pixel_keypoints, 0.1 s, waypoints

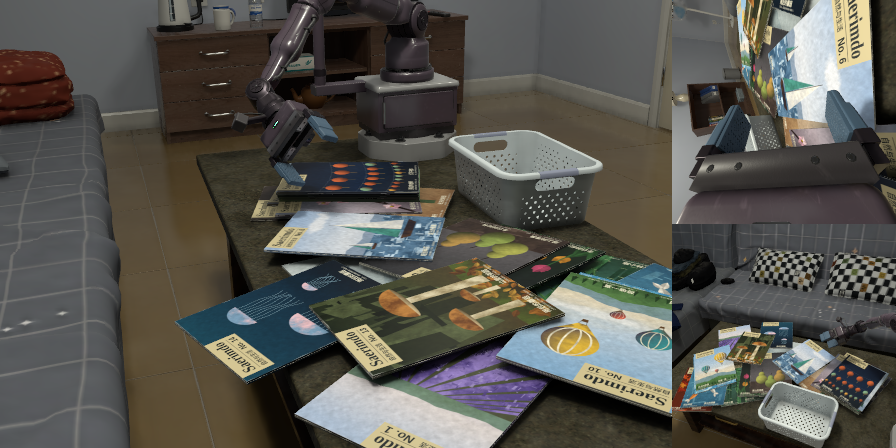R -45 -117 1343, 52 69 -50, -57 72 40, 94. Camera 503, -3 -93 -35

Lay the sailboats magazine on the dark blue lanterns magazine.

R416382496458394482432475484
